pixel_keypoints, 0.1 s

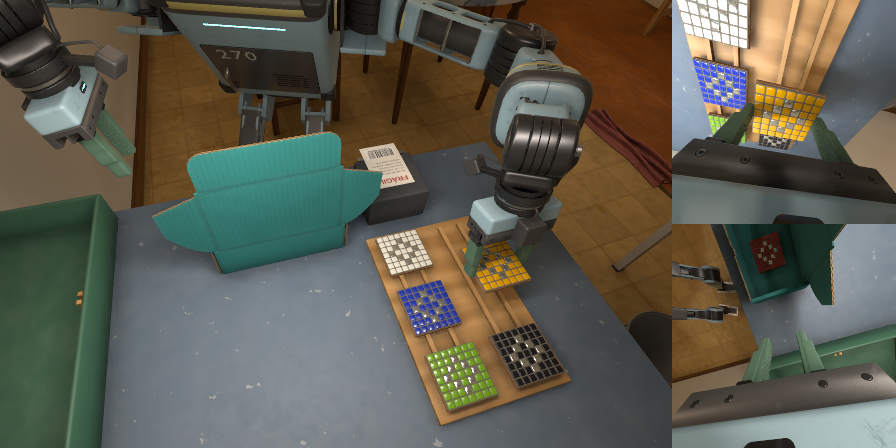R -300 -94 526, 19 57 80, 20 78 -60, 35. L 255 59 594, 5 74 67, 96 -22 18, 81. Base. Camera 1404, 2 -59 -81

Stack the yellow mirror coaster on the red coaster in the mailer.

R220289500 L664419511672503509619522511 B500500500
